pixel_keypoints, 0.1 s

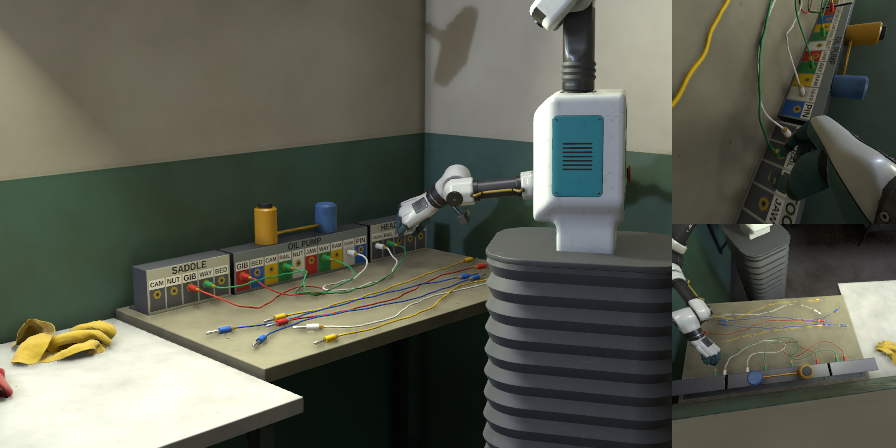R 202 30 2588, -13 55 83, -93 23 -30, 12, tips 15 27 124, 15 66 125, 6 43 74, -10 41 65, -21 40 59. Base. Camera 1442, -1 -98 -20

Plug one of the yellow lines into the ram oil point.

R581477497581512496572514499t500500500i500500500m500500500r500499501l500499501 B500500500
